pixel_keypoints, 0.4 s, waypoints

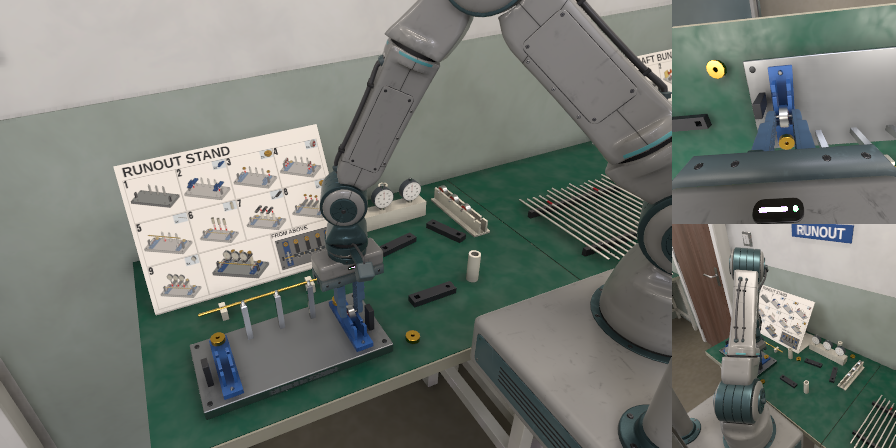R 25 146 869, 6 83 55, -92 25 -29, 20. Base. Camera 668, -6 -83 -55

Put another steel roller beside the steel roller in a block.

R511527491 B500500500
